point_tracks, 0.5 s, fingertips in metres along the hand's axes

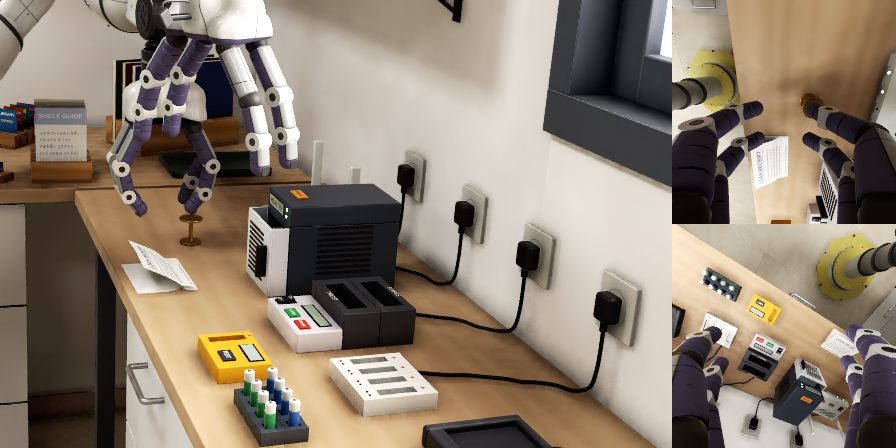R -176 -119 1603, -7 95 30, -78 -24 58, 202, tips 29 -117 235, 29 116 235, -29 116 235, -29 -116 235. L -322 -47 2083, -6 95 30, 94 -5 34, 69, tips 29 47 235, 29 -47 234, -29 -47 234, -29 47 234. Camera 689, 7 -95 -30
0: (215.2, 56.0, 1.568)
1: (270.1, 155.0, 1.539)
2: (158.7, 125.2, 1.667)
3 thumb: (0.029, -0.117, 0.235)
4 index: (0.029, 0.116, 0.235)
5 middle: (-0.029, 0.116, 0.235)
6 ring: (-0.029, -0.116, 0.235)
10: (162.8, 134.7, 2.047)
11: (185.3, 196.7, 2.098)
12: (138.0, 198.6, 2.068)
13 thumb: (0.029, 0.047, 0.235)
14 index: (0.029, -0.047, 0.234)
15 middle: (-0.029, -0.047, 0.234)
16 ring: (-0.029, 0.047, 0.234)

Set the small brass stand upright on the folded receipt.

0: (215.3, 55.9, 1.568)
1: (270.2, 154.9, 1.540)
2: (158.8, 125.1, 1.668)
10: (174.9, 134.0, 2.077)
11: (196.5, 195.3, 2.129)
12: (149.9, 196.9, 2.098)
13 thumb: (0.029, 0.048, 0.234)
14 index: (0.029, -0.048, 0.235)
